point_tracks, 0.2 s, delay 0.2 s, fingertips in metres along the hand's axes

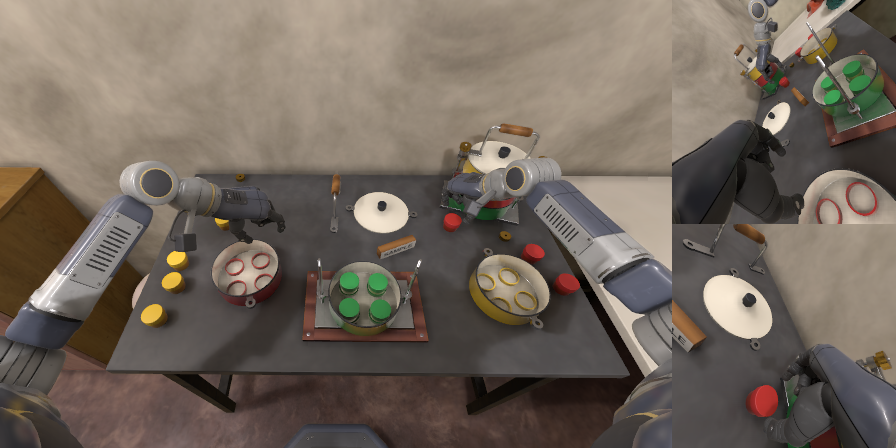R 305 -34 771, 14 56 82, -53 -65 54, 35, tips 15 12 125, 14 80 125, 6 44 74, -10 40 66, -21 39 59. L -151 20 641, 10 52 85, -94 33 -9, 35, tips 15 -12 124, 15 -81 125, 6 -44 74, -10 -40 66, -22 -39 60. Base. Head 0 50. Camera 1416, 0 -64 -77
0: (465.1, 177.2, 0.673)
1: (463.5, 216.4, 0.756)
2: (447.4, 202.9, 0.786)
3 thumb: (0.015, 0.012, 0.125)
4 index: (0.014, 0.080, 0.125)
5 middle: (0.006, 0.044, 0.074)
6 ring: (-0.010, 0.040, 0.066)
7 little: (-0.021, 0.039, 0.059)
10: (242.8, 199.0, 0.540)
11: (250.8, 236.8, 0.639)
12: (275.7, 228.1, 0.644)
13 thumb: (0.015, -0.012, 0.124)
14 index: (0.015, -0.081, 0.125)
15 middle: (0.006, -0.044, 0.074)
16 ring: (-0.010, -0.040, 0.066)
17 little: (-0.022, -0.039, 0.060)
base: (0.000, 0.000, 0.000)
head: (0.002, 0.871)

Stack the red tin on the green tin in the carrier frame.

0: (465.1, 177.4, 0.674)
1: (463.5, 216.6, 0.757)
2: (447.3, 203.1, 0.787)
10: (189.8, 226.3, 0.547)
11: (211.2, 262.1, 0.643)
12: (235.6, 255.4, 0.639)
15 middle: (0.006, -0.043, 0.074)
16 ring: (-0.010, -0.041, 0.066)
17 little: (-0.021, -0.039, 0.060)
head: (0.001, 0.871)
